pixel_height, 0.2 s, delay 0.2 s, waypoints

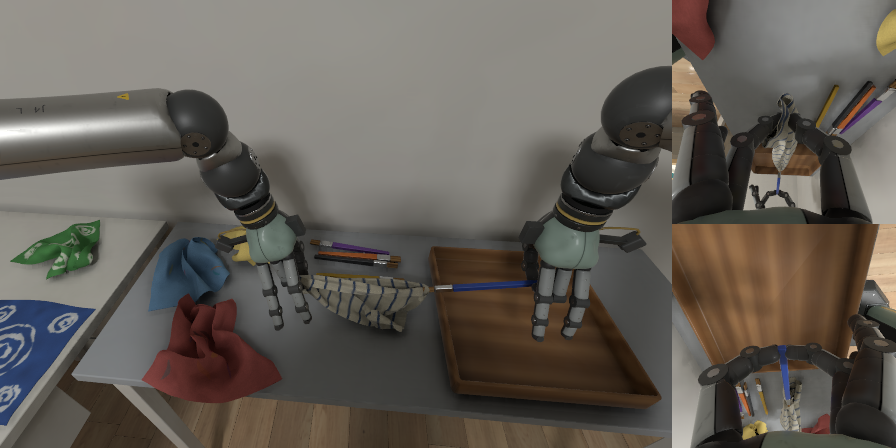R 322 428 337, 0 100 0, -9 0 -100, 3, tips 0 -13 129, 23 77 145, 0 8 130, -23 87 141. L -62 450 372, 34 94 -4, 10 0 99, 0, tips 0 13 146, 23 -86 142, 0 -4 148, -23 -77 145. Base. Camera 552, 0 65 76, 100 0 0

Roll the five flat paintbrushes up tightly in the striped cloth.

R535286122500500500497t500509495i500501500m500485490r500501500 L301278102500500499500t500481491i500497498m500529483r500500500 B500500500
